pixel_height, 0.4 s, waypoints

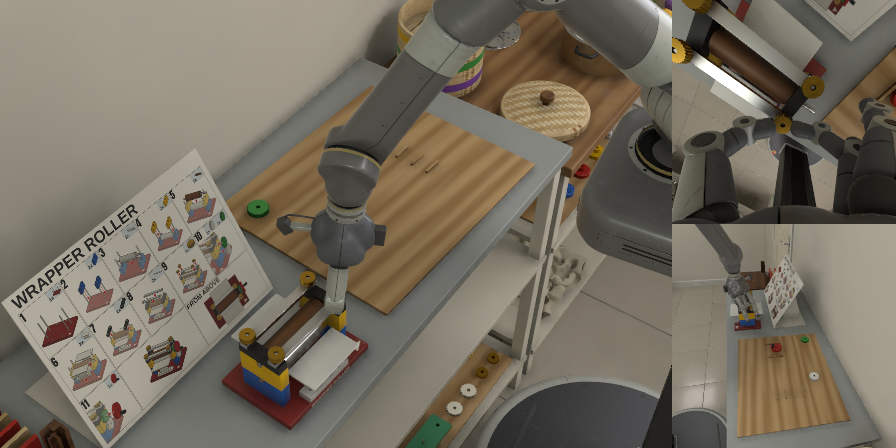R -21 1253 1072, -10 99 -6, 9 7 99, 17, tips 0 -22 158, 30 104 172, 0 18 159, -30 104 171. Base. Camera 1397, -1 71 70, 100 2 0

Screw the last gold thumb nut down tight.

R336294141490600493485t500508495i500492504m500488496r500492504 B500500500
